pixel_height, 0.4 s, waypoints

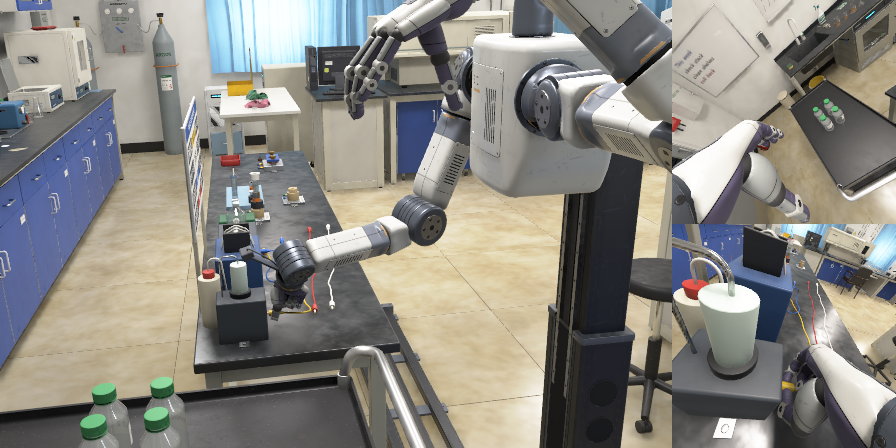R -167 685 1399, -33 94 5, 14 0 99, 0, tips 13 37 105, 18 57 108, 6 45 63, -11 43 56, -22 42 51. L 76 119 791, 0 100 0, 99 0 13, 96, tips 15 12 123, 21 -106 124, 4 -106 125, -13 -107 122, -28 -104 102. Base. Camera 725, -1 32 95, 100 3 0

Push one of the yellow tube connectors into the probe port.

R264316042500514501500t510527480i507472477m500500500r500500500l500500500 L400104604500500500500 B500500500
